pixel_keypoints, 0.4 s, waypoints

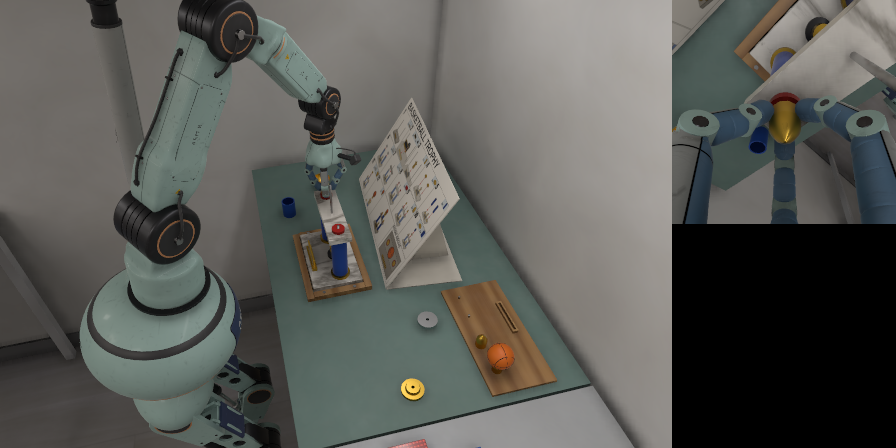R -26 -94 1323, 5 74 67, -86 36 -35, 21, tips 0 -18 146, 17 9 146, -16 10 146. Base. Camera 1010, -4 -75 -66

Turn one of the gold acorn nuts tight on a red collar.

R486386500494446491484443508t500508497i489495495m509494496 B500500500
